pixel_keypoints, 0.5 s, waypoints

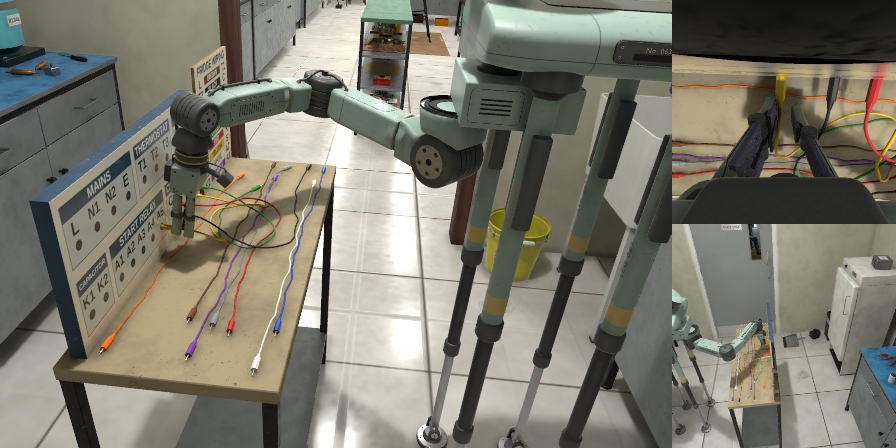R -316 2 1116, -21 85 49, 7 -48 87, 19. Base. Camera 1410, 4 -87 -49

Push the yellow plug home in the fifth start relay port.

R361417491352498494356488490 B501500500
